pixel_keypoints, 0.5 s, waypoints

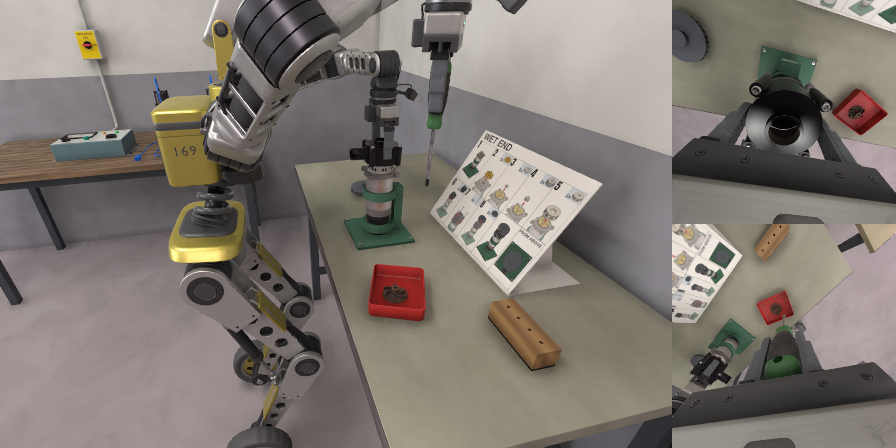R 158 -192 569, 2 87 49, -34 46 -82, 32. L 122 -201 975, 2 87 49, 21 47 -86, 88. Base. Camera 565, -2 -87 -49

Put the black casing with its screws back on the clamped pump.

R610184500601312493597320507 L545318502550395506538379497
